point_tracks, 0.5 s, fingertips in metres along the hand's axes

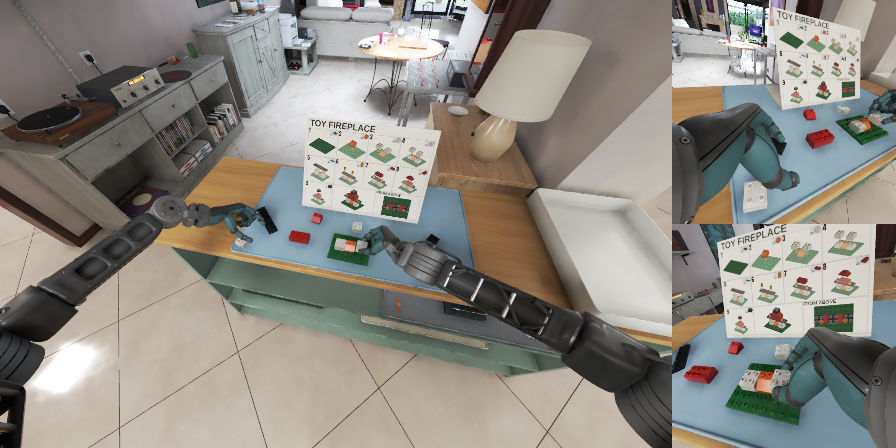R 82 64 677, -66 33 68, 26 -74 62, 14, tips 15 27 124, 15 67 125, 7 45 63, -10 44 55. L -250 20 694, 61 66 44, -36 73 -58, 34, tips 15 -13 124, 15 -81 125, 6 -43 74, -10 -40 66. Base. Camera 618, 0 -63 -78
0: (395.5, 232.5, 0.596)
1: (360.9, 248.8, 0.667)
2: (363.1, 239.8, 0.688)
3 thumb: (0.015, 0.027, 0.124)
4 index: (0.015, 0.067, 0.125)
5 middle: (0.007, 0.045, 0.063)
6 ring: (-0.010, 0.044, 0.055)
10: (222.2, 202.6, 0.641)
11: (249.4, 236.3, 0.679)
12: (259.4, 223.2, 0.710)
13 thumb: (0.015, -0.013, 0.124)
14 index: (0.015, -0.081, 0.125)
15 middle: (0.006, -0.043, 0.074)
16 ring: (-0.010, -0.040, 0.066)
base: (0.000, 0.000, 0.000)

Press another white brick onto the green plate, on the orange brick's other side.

0: (395.1, 232.9, 0.598)
1: (361.1, 247.2, 0.673)
2: (362.4, 241.9, 0.686)
3 thumb: (0.018, 0.057, 0.112)
4 index: (0.021, 0.036, 0.112)
10: (199.6, 203.5, 0.657)
11: (226.8, 236.9, 0.688)
12: (238.4, 224.1, 0.719)
15 middle: (0.006, -0.043, 0.073)
16 ring: (-0.010, -0.040, 0.065)
